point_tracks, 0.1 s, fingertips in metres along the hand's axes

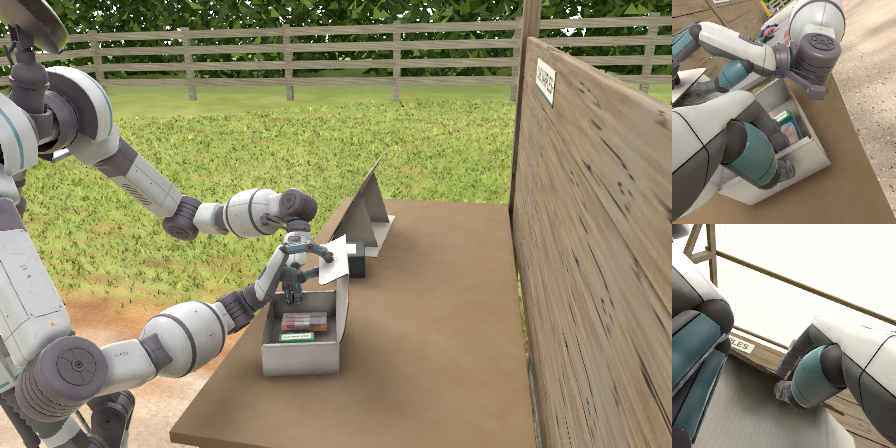R -26 92 1323, 100 -1 1, -1 -94 -34, 5, tips 22 49 152, 30 74 155, 6 75 155. L -115 191 1487, 4 98 20, -2 -20 98, 7, tips 21 -42 154, 30 -69 156, 6 -70 155. Base. Camera 758, -3 -94 -34
0: (272.8, 262.8, 1.322)
1: (324.0, 266.9, 1.328)
2: (323.8, 257.1, 1.319)
3 thumb: (0.022, 0.049, 0.152)
4 index: (0.030, 0.074, 0.155)
5 middle: (0.006, 0.075, 0.155)
10: (289.0, 251.3, 1.462)
11: (291.7, 293.6, 1.500)
12: (291.2, 297.0, 1.474)
13 thumb: (0.021, -0.042, 0.154)
14 index: (0.030, -0.069, 0.156)
15 middle: (0.006, -0.070, 0.155)
base: (0.000, 0.000, 0.000)

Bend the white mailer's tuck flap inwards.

0: (272.0, 260.1, 1.319)
1: (323.2, 264.9, 1.326)
2: (323.2, 254.8, 1.317)
4 index: (0.030, 0.074, 0.154)
5 middle: (0.006, 0.076, 0.155)
10: (289.3, 251.1, 1.462)
11: (292.1, 293.4, 1.499)
12: (291.6, 296.7, 1.473)
13 thumb: (0.021, -0.042, 0.153)
14 index: (0.030, -0.068, 0.155)
15 middle: (0.006, -0.070, 0.154)
